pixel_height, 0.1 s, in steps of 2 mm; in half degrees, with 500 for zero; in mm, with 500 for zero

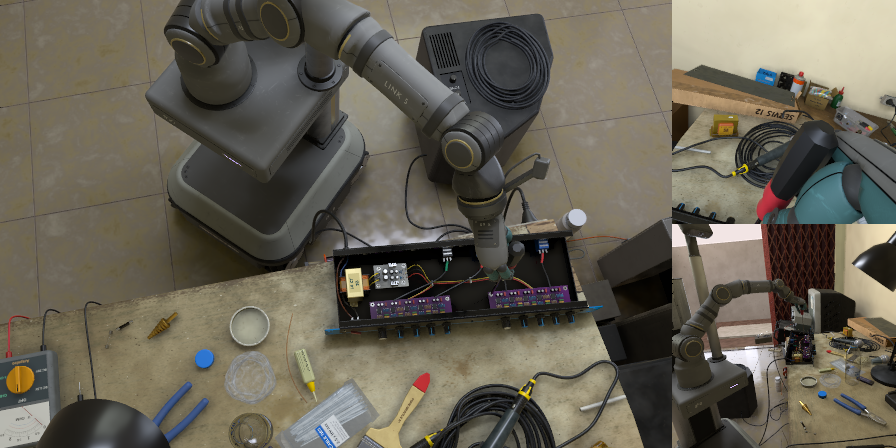R 251 893 221, 45 89 -8, -17 0 -99, 5, tips 7 27 105, 17 51 106, 6 37 62. Camera 1806, 0 95 30, 100 0 0

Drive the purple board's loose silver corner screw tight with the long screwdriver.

R506263457500500500495t508506498i497495498m500500499
